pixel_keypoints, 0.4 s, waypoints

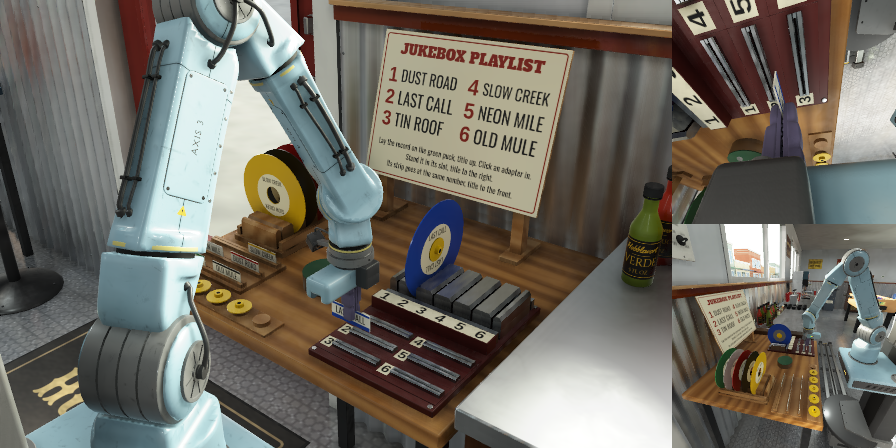R 24 133 1044, 3 90 43, -66 34 -67, 0. Base. Camera 647, -3 -90 -44

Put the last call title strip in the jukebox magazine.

R516525497522626495514632498 B500500500
